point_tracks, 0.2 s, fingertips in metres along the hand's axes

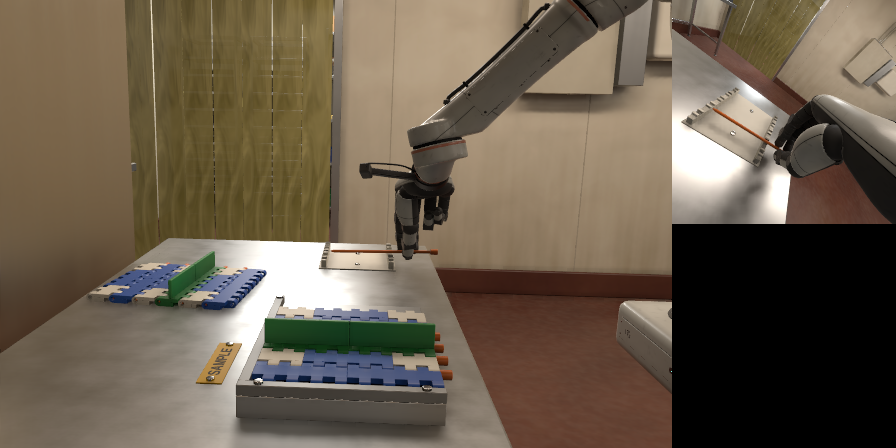R 141 47 1221, -1 91 42, 2 -42 91, 3, tips 22 56 175, 31 80 176, 8 80 176, -14 57 94, -30 56 84. Base. Camera 315, 2 -98 -19
0: (410.5, 190.0, 1.170)
1: (407.1, 249.3, 1.210)
2: (406.2, 244.1, 1.231)
3 thumb: (0.022, 0.056, 0.175)
4 index: (0.031, 0.080, 0.176)
5 middle: (0.008, 0.080, 0.176)
6 ring: (-0.014, 0.057, 0.094)
7 little: (-0.030, 0.056, 0.084)
base: (0.000, 0.000, 0.000)

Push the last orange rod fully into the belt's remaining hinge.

0: (414.8, 180.5, 1.150)
1: (411.3, 240.9, 1.191)
2: (410.4, 236.2, 1.210)
3 thumb: (0.022, 0.059, 0.174)
4 index: (0.031, 0.078, 0.175)
5 middle: (0.008, 0.079, 0.176)
